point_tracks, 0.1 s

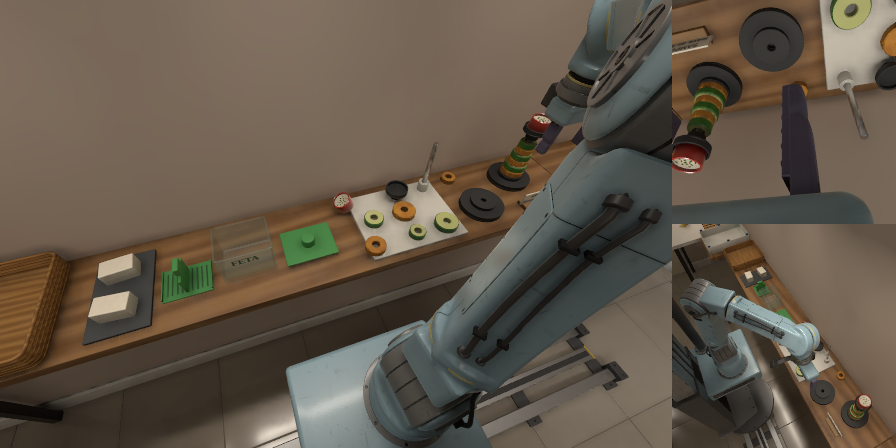R 374 -139 514, 0 63 78, -95 25 -20, 72. Base. Camera 573, 0 -63 -78
0: (591.8, 75.4, 0.421)
1: (565.7, 139.7, 0.523)
2: (524.1, 149.8, 0.505)
base: (0.000, 0.000, 0.000)

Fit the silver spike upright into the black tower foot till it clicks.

0: (592.3, 75.6, 0.421)
1: (566.0, 139.9, 0.524)
2: (524.5, 149.8, 0.505)
base: (0.000, 0.028, 0.000)
